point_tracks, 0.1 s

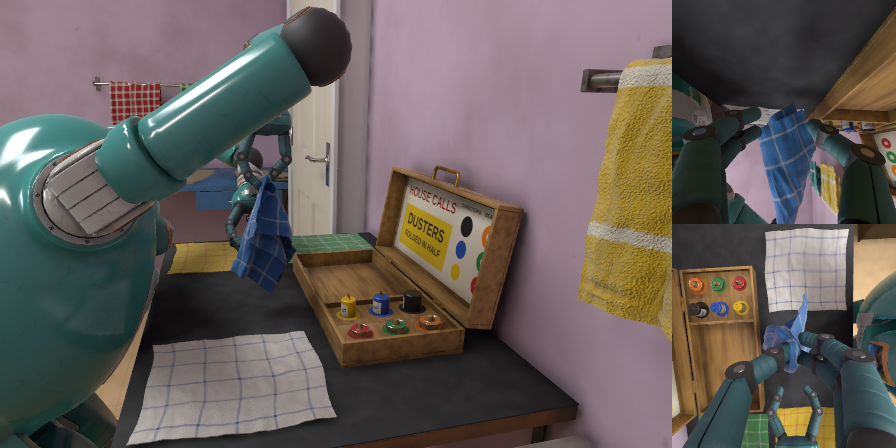R -121 -79 848, 5 100 -4, -97 4 -25, 0, tips 0 4 144, 12 23 145, -12 19 145. L -177 40 1021, 16 83 -53, 97 -4 24, 50, tips 0 34 146, 12 -33 146, -12 -33 146. Base. Camera 413, 2 -97 -25
0: (265.5, 114.7, 0.852)
1: (274.2, 179.7, 0.850)
2: (263.0, 179.9, 0.845)
3: (0.000, 0.004, 0.144)
4: (0.012, 0.023, 0.145)
5: (-0.012, 0.019, 0.145)
10: (250.5, 197.3, 1.084)
11: (270.3, 240.6, 1.029)
12: (238.1, 242.2, 1.012)
13: (0.000, 0.034, 0.146)
14: (0.012, -0.033, 0.146)
15: (-0.012, -0.033, 0.146)
base: (0.000, 0.000, 0.000)

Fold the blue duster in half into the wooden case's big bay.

0: (264.5, 107.3, 0.851)
1: (273.7, 172.1, 0.847)
2: (262.6, 172.3, 0.841)
3: (0.000, 0.005, 0.143)
4: (0.012, 0.023, 0.146)
5: (-0.012, 0.018, 0.145)
10: (251.3, 199.3, 1.089)
11: (271.4, 240.4, 1.027)
12: (239.1, 242.1, 1.011)
15: (-0.012, -0.032, 0.146)
base: (0.000, 0.000, 0.001)
